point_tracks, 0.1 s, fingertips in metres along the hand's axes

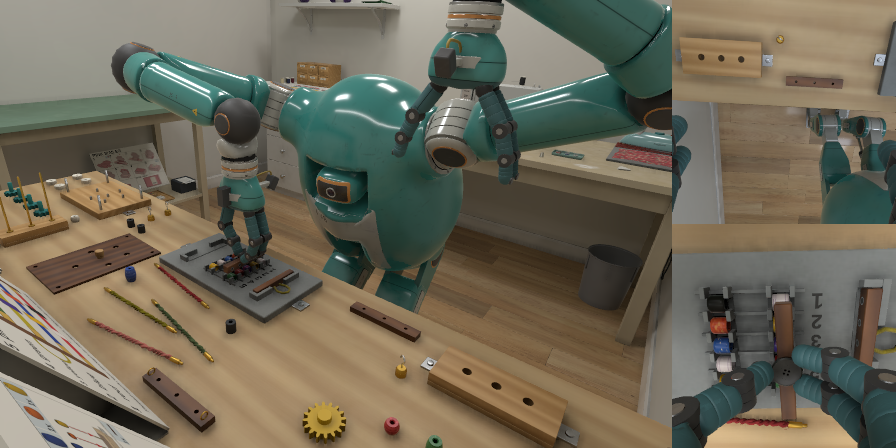R -168 49 765, -5 91 42, 81 28 -51, 12, tips 0 -16 144, 12 14 146, -12 14 146. L 148 -85 539, -5 91 42, -80 -28 53, 126, tips 0 75 145, 12 -74 147, -12 -74 147. Base. Camera 434, 4 -91 -42
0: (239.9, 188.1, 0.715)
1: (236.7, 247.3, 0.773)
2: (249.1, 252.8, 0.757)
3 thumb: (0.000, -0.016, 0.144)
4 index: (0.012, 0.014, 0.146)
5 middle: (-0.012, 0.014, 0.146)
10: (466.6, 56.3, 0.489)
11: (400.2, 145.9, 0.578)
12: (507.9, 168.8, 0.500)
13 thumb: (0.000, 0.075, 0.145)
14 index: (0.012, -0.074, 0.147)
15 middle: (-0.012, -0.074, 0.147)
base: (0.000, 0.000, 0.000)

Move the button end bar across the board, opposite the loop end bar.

0: (225.7, 182.7, 0.736)
1: (225.9, 241.7, 0.791)
2: (233.1, 245.0, 0.781)
3 thumb: (0.000, -0.005, 0.141)
4 index: (0.012, 0.006, 0.143)
5 middle: (-0.012, 0.006, 0.143)
10: (466.3, 56.1, 0.489)
11: (400.0, 145.8, 0.578)
12: (507.7, 168.6, 0.500)
